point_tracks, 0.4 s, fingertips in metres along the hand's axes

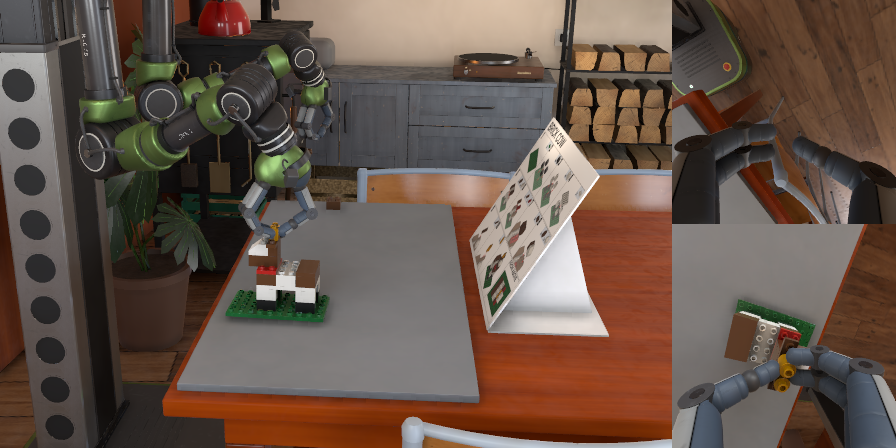R -99 21 1376, -13 96 24, -94 -5 -34, 5, tips 0 -12 129, 12 11 130, -12 11 131. L -49 -212 2121, 0 95 32, 57 -26 78, 16, tips 0 17 129, 12 -16 131, -12 -16 131. Base. Camera 610, 0 -95 -33
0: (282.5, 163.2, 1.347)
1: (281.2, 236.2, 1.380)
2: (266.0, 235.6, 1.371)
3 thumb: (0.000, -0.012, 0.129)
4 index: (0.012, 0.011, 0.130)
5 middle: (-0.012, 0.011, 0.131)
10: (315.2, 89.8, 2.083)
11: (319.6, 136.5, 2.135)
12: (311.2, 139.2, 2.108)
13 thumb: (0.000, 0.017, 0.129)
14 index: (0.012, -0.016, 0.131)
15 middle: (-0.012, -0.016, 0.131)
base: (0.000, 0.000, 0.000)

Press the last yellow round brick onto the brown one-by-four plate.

0: (282.4, 169.3, 1.352)
1: (279.3, 241.9, 1.383)
2: (267.4, 241.4, 1.376)
3 thumb: (0.000, -0.008, 0.128)
4 index: (0.012, 0.006, 0.128)
5 middle: (-0.012, 0.006, 0.127)
10: (315.2, 89.9, 2.083)
11: (319.7, 136.6, 2.135)
12: (311.2, 139.3, 2.107)
13 thumb: (0.000, 0.017, 0.130)
14 index: (0.012, -0.015, 0.131)
15 middle: (-0.012, -0.015, 0.131)
